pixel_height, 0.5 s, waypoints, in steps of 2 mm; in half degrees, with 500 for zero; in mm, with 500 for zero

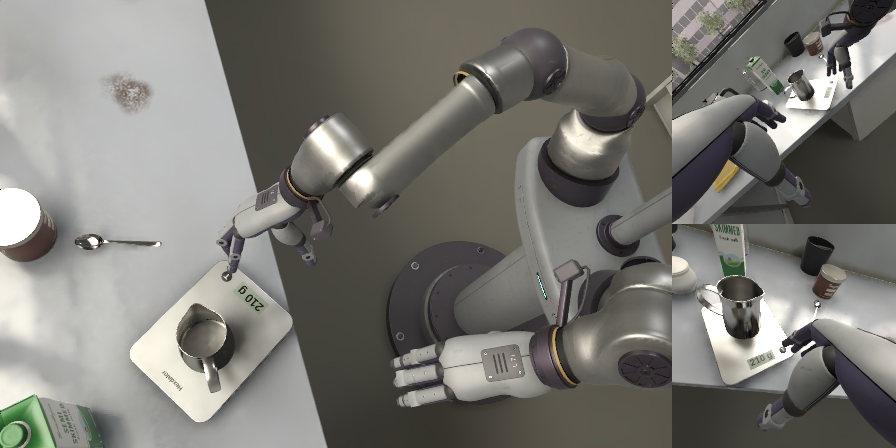R 8 847 275, 20 93 -30, -98 21 1, 106, tips 17 -12 135, 28 115 137, 6 116 138, -18 116 134. L 236 702 94, 0 100 0, 99 0 13, 106, tips 17 12 136, 28 -115 137, 5 -116 138, -18 -116 134. Camera 1784, 12 92 37, 99 -13 0

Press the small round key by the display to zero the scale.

R271260466500500500500t500500500i500500500m500500500r500500500 L447366541
